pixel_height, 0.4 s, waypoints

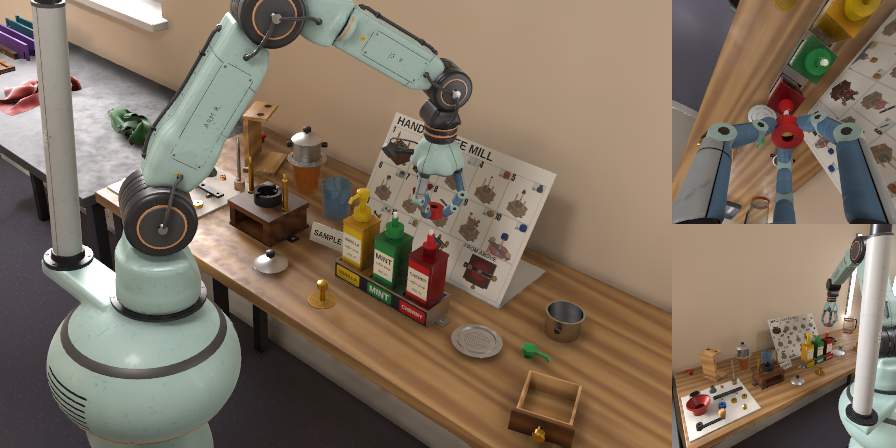R 203 782 1307, 0 100 0, 64 0 77, 28, tips 0 -18 144, 20 13 145, -21 13 146. Base. Camera 1036, 1 53 85, 100 -3 0

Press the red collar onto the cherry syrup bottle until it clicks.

R430223218500500500499t500530480i455478460m546476457 B500500500
